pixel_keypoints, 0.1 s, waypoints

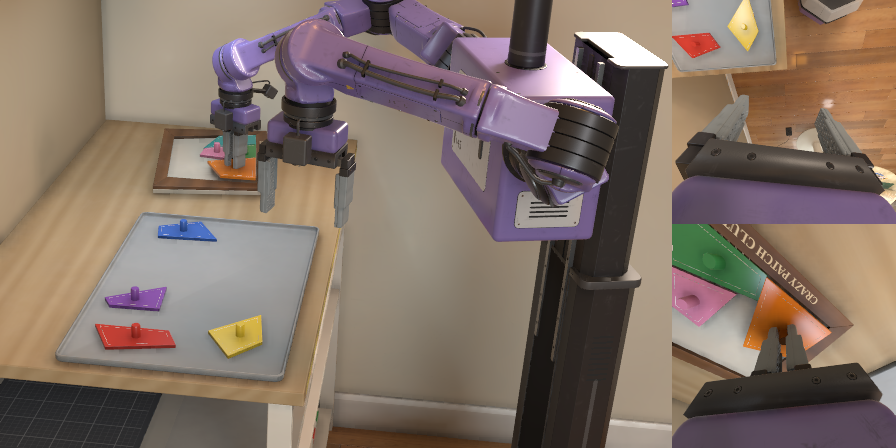R -207 -130 2240, -5 91 42, 80 29 -53, 13. L -42 -21 1446, -5 90 42, 94 19 -29, 94. Camera 1685, 5 -91 -42

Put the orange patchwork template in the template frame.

R400325502395406501404411502 L471346500
